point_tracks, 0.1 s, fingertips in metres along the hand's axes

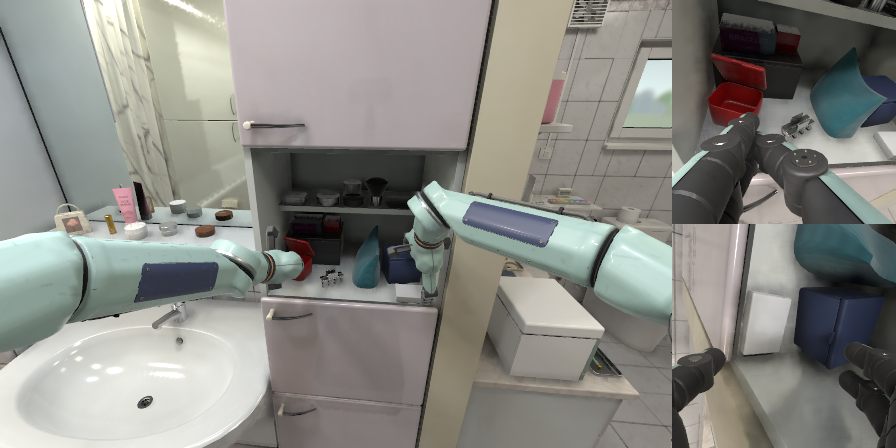R 216 121 762, 13 53 84, -8 -84 54, 114, tips 0 -69 176, 15 68 178, -15 67 178. L -87 105 744, 31 11 94, 94 -15 -29, 0, tips 0 -27 172, 15 -35 192, -15 -30 191. Camera 515, 0 -92 -40
0: (424.2, 248.9, 0.661)
1: (425.1, 295.1, 0.726)
2: (412.8, 247.0, 0.798)
3 thumb: (0.000, -0.069, 0.176)
4 index: (0.015, 0.068, 0.178)
5 middle: (-0.015, 0.067, 0.178)
10: (276.7, 265.8, 0.631)
11: (304.0, 264.3, 0.741)
12: (296.8, 265.2, 0.747)
13 thumb: (0.000, -0.027, 0.172)
14 index: (0.015, -0.035, 0.192)
15 middle: (-0.015, -0.030, 0.191)

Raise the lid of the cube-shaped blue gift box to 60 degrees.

0: (423.2, 246.7, 0.673)
1: (424.1, 292.5, 0.738)
2: (411.7, 245.2, 0.810)
5 middle: (-0.015, 0.068, 0.178)
10: (280.3, 268.3, 0.630)
11: (308.3, 266.7, 0.739)
12: (301.1, 267.3, 0.745)
13 thumb: (0.000, -0.038, 0.162)
14 index: (0.015, -0.026, 0.191)
15 middle: (-0.015, -0.016, 0.190)
